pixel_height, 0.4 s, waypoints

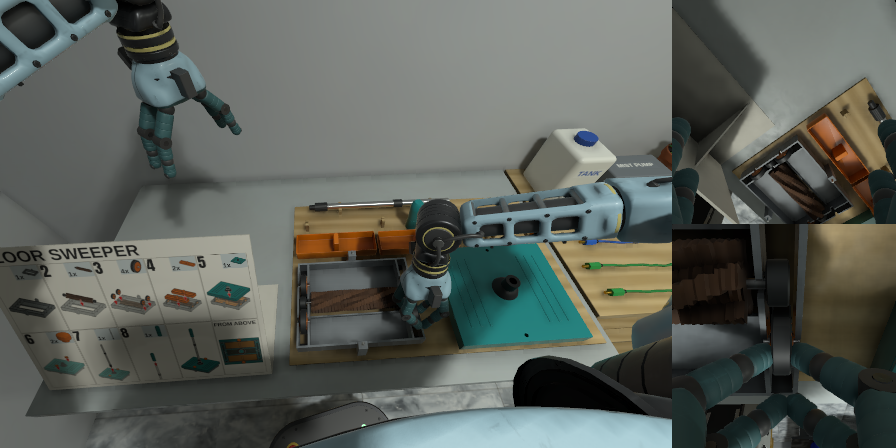R 164 558 199, 3 96 -29, 100 0 7, 7, tips 19 -13 130, 19 10 131, -19 7 130, -19 -4 129. L -227 282 386, 0 100 0, 57 0 82, 112, tips 19 66 131, 19 -66 131, -19 -66 131, -19 66 131. Base. Camera 622, 0 79 61, 100 0 0

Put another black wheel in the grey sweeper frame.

R418313074500500500523t500488500i500513500m500513501r500483501 L196142340 B500500500
